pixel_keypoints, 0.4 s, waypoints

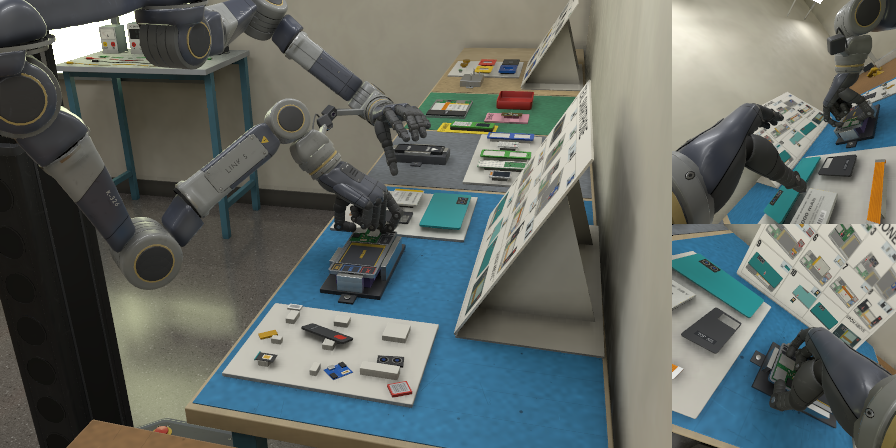R 55 18 1179, 10 89 45, 95 4 -30, 25, tips 16 19 107, 17 74 108, 6 45 64, -10 41 58, -21 38 53. L 123 -133 1308, 24 88 -42, -16 46 87, 96, tips 15 12 123, 21 -106 124, 4 -106 125, -13 -107 122, -28 -104 102. Base. Camera 528, -4 -91 -40

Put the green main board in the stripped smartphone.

R527417500522513498539516503t500503499i501495499m500500500r500500500l501500500 L546317500 B500500500
